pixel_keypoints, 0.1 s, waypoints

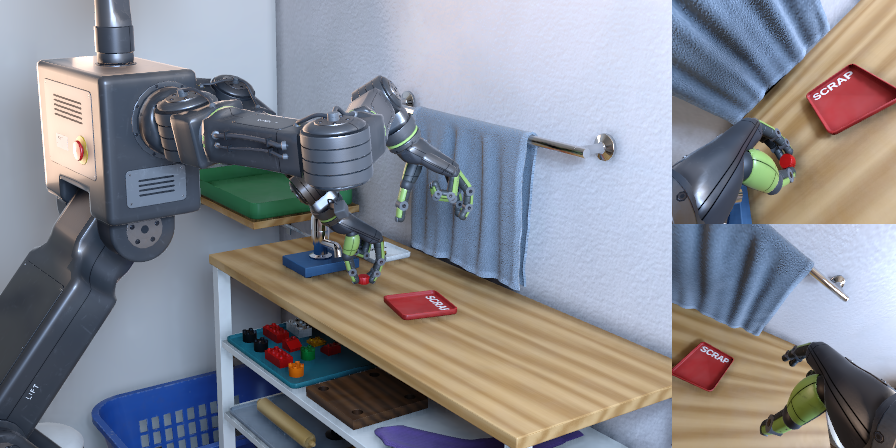R 160 -19 1715, -1 96 29, 97 -6 25, 92, tips 15 -7 124, 24 101 125, 6 101 125, -10 40 66, -21 39 60. L 53 103 2010, 0 96 29, -92 11 -39, 16, tips 15 -32 124, 24 -62 125, 6 -63 125, -10 -43 56, -22 -41 51. Base. Camera 681, 0 -96 -28

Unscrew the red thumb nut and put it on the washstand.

R595378500562485500624479500t500500500i499500500m500500500r500500500l501500500 L526495501520583502530581500t502487496i499506498m499507497r500500500l501501501 B500500500
